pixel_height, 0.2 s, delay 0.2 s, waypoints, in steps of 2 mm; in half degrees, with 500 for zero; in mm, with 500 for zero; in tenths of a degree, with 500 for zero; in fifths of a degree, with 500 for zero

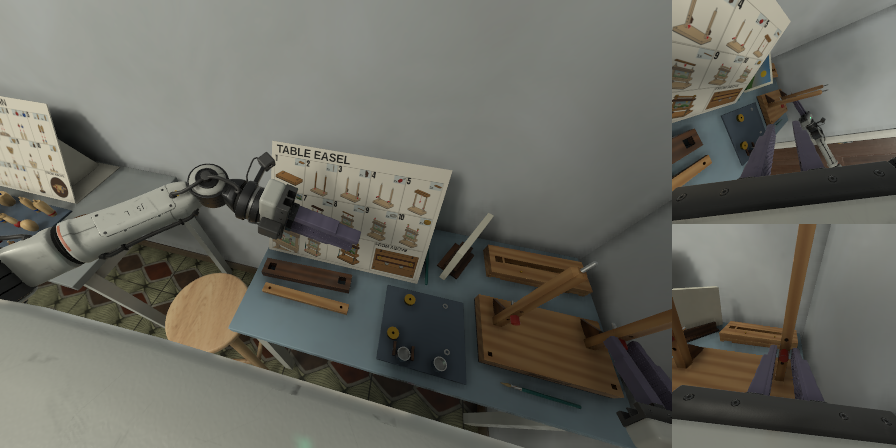R 548 528 107, 25 29 93, 97 0 -26, 25. L 25 393 263, 92 33 -20, 28 -93 -23, 30. Base. Head 14 53. Camera 1353, 0 80 61, 100 0 0

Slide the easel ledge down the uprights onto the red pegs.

R623346412500500500502 L348239480 B500500500 E499500
